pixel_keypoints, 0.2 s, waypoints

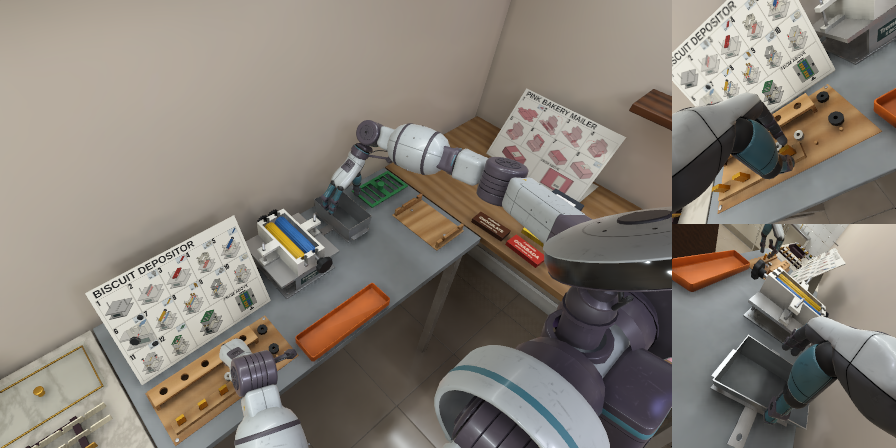R 26 -85 1582, -8 64 76, -75 46 -47, 109, tips 21 -7 154, 34 123 155, 9 123 155. L -245 393 1194, -5 68 73, 65 57 -49, 11, tips 22 -36 153, 23 -80 155, 9 -54 93. Base. Camera 2052, 4 -68 -73

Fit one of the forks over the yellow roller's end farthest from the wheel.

R510425500521449501491475498t500498500i500501500m500502500 L402688500409725502404716498t500499500i499500500m500500500 B500500500
